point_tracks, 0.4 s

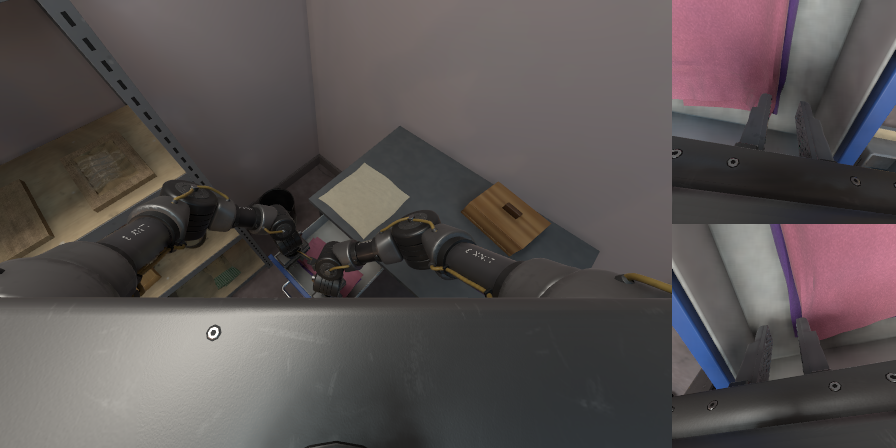R -21 256 856, 0 45 89, 71 -63 32, 27. L -147 142 914, 0 45 89, -71 63 -32, 27. Base. Head 0 63. Camera 1620, 0 -45 -89
0: (328.2, 287.4, 0.749)
1: (324.3, 299.3, 0.848)
2: (333.7, 289.9, 0.863)
10: (291.4, 249.2, 0.807)
11: (291.9, 264.5, 0.907)
12: (301.1, 256.2, 0.921)
base: (0.000, 0.000, 0.000)
head: (0.001, 1.099)

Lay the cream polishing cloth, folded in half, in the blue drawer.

0: (331.4, 282.1, 0.724)
1: (326.2, 295.8, 0.823)
2: (337.4, 284.5, 0.840)
10: (293.0, 242.9, 0.782)
11: (292.4, 260.1, 0.881)
12: (303.5, 250.2, 0.898)
base: (0.000, 0.000, 0.001)
